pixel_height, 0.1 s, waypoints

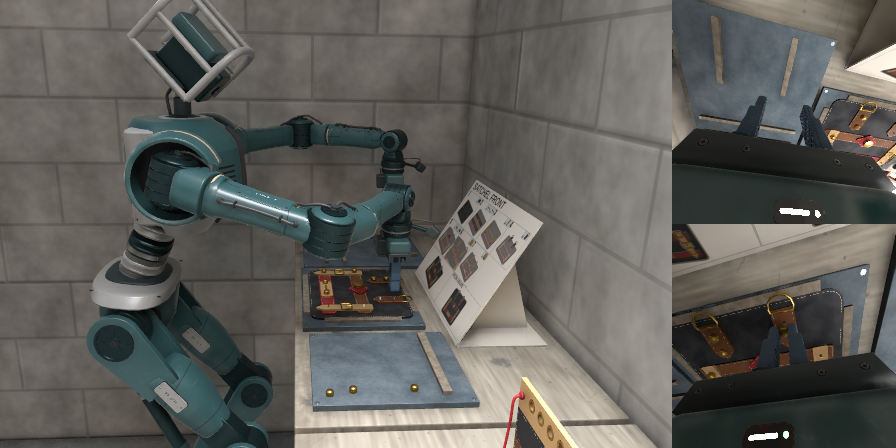R 144 493 1246, 0 100 1, 7 1 -100, 13. L 165 410 1588, 0 100 -1, 6 -1 -100, 48. Base. Camera 539, 0 27 96, 100 -2 0

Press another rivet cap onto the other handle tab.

R393283046500501500494 L390213128500500501500 B500500500
